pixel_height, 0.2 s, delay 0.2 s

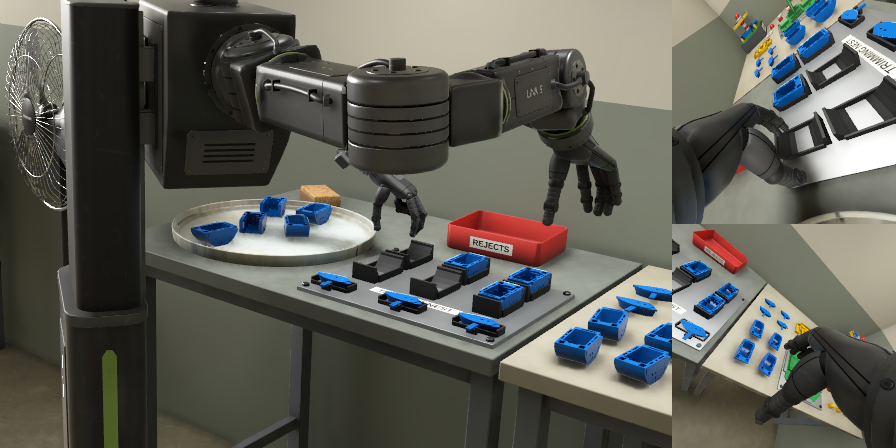R 313 302 1171, 0 100 0, 73 0 69, 81, tips 13 -10 103, 18 89 104, 3 90 105, -11 90 102, -24 88 86. L 133 485 1710, 0 100 -1, -94 1 35, 58, tips 12 -4 105, 20 -74 106, 6 -75 105, -8 -33 55, -18 -32 50. Base. Camera 553, 1 27 96, 100 -4 0

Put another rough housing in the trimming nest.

R570211252t500500500 L339214068501468500501t500500500i500500500m500500500r500500500l500500500 B500500500
